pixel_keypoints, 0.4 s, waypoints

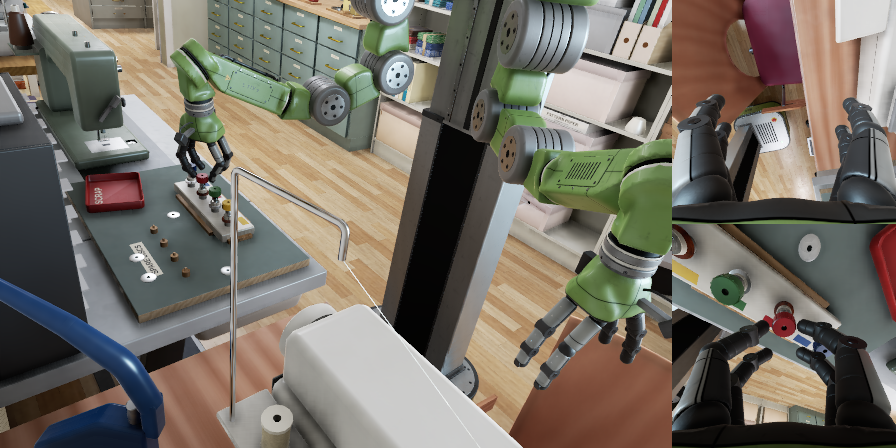R -298 -123 1138, -7 77 63, -95 -24 19, 30, tips 18 -23 147, 18 23 147, -18 22 147, -18 -22 146. L 313 172 643, -12 85 52, -92 11 -38, 126, tips 18 74 147, 18 -74 147, -18 -74 147, -18 74 147. Base. Camera 625, 12 -85 -52

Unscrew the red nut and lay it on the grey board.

R365351502381427493364415507t500500500i500500500m500500500r500501500 L775588500 B500500500
